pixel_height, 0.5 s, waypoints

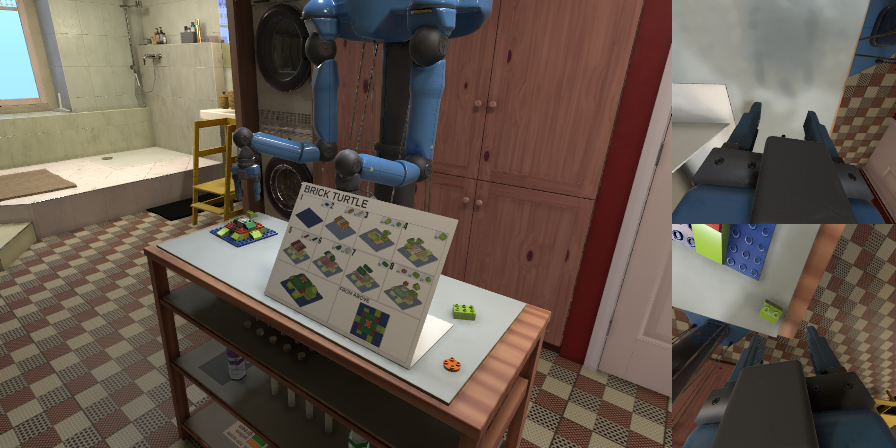R -332 476 1504, 1 100 0, -99 1 17, 63. L 30 477 1110, -1 100 0, 77 1 64, 62. Base. Camera 554, 0 36 93, 100 0 0

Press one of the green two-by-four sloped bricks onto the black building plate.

R247196078 L390252062500504499500 B500500500
